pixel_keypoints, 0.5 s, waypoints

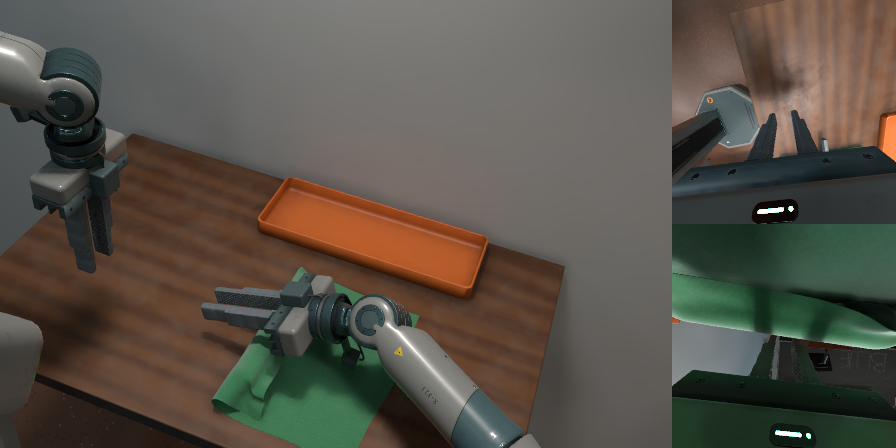R -174 117 1148, -90 -6 43, -39 53 -75, 28. L -324 40 1048, -8 75 66, 39 -58 72, 28. Camera 909, 8 -75 -66

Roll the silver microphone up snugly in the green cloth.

R470657507420604533377685479 L248439500
